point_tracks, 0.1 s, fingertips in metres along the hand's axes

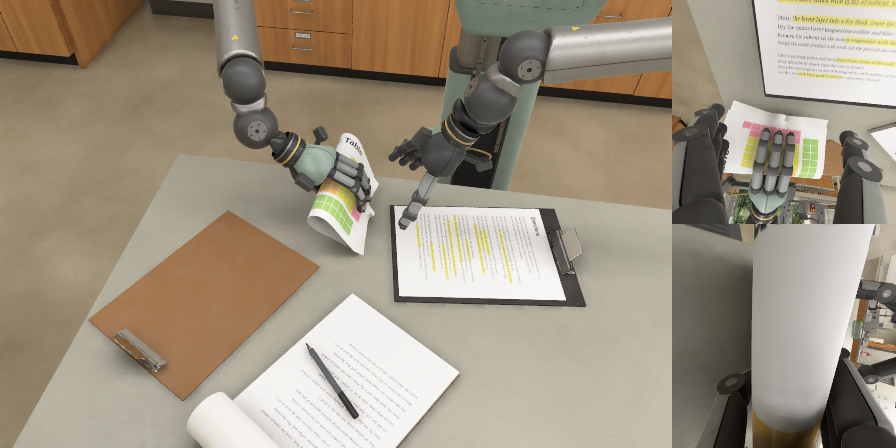R 43 -47 1055, 77 51 37, 61 -46 -64, 0, tips 0 -4 142, 23 4 144, 0 12 147, -23 3 144. L 125 -64 1013, -46 54 71, -7 77 -63, 126, tips 0 76 145, 23 -74 147, 0 -74 147, -23 -74 147. Camera 781, 0 -69 -73
0: (307.2, 162.2, 1.011)
1: (354.7, 200.5, 1.062)
2: (361.5, 195.2, 1.049)
3 thumb: (0.000, -0.004, 0.142)
4 index: (0.023, 0.004, 0.144)
5 middle: (0.000, 0.012, 0.147)
6 ring: (-0.023, 0.003, 0.144)
10: (444.5, 145.0, 0.928)
11: (404.9, 218.7, 0.967)
12: (404.4, 158.8, 1.059)
13 thumb: (0.000, 0.076, 0.145)
14 index: (0.023, -0.074, 0.147)
15 middle: (0.000, -0.074, 0.147)
16 ring: (-0.023, -0.074, 0.147)

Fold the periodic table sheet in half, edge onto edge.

0: (306.8, 168.1, 1.022)
1: (353.9, 205.8, 1.072)
2: (360.6, 200.7, 1.059)
3 thumb: (0.000, 0.003, 0.139)
4 index: (0.023, 0.002, 0.143)
5 middle: (0.000, 0.002, 0.144)
6 ring: (-0.023, 0.001, 0.144)
10: (429.8, 151.5, 0.946)
11: (392.3, 224.2, 0.984)
12: (390.3, 164.1, 1.075)
